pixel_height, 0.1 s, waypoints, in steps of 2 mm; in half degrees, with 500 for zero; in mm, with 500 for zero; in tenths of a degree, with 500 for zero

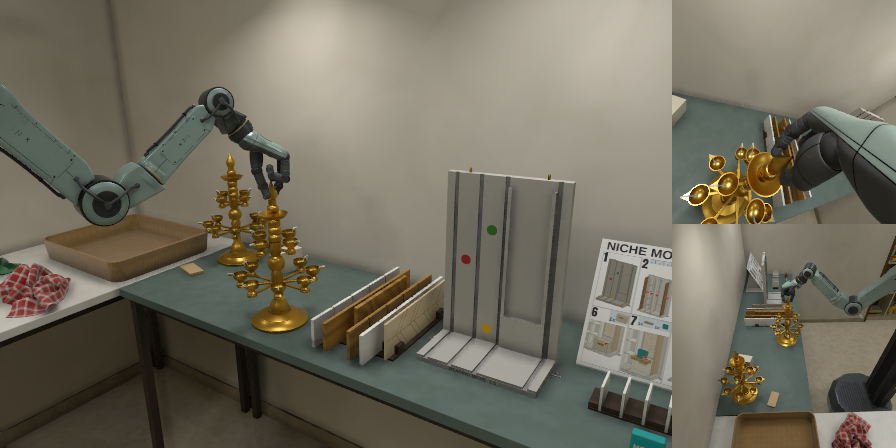R -177 312 1348, 0 100 0, 94 0 33, 2, tips 5 41 149, 36 71 150, 9 54 84, -13 50 74. Base. Camera 1484, -1 29 96, 100 3 0

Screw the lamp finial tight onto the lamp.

R270190586500500500498t516510496i491489495m500500500r500500499
